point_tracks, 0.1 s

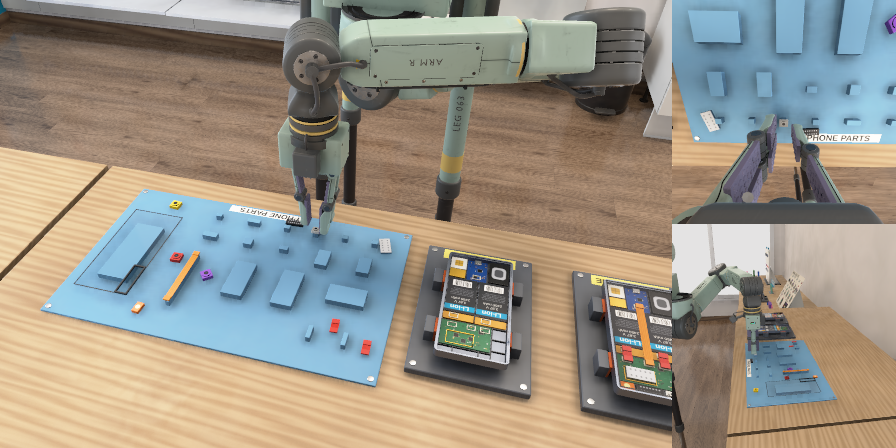R -29 -14 826, 0 75 66, -97 -17 19, 19. Camera 1433, 0 -75 -66
0: (313.4, 144.0, 0.747)
1: (328.1, 215.3, 0.822)
2: (302.6, 211.1, 0.829)

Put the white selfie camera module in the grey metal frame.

0: (313.6, 148.3, 0.751)
1: (328.2, 218.7, 0.827)
2: (302.8, 214.5, 0.834)
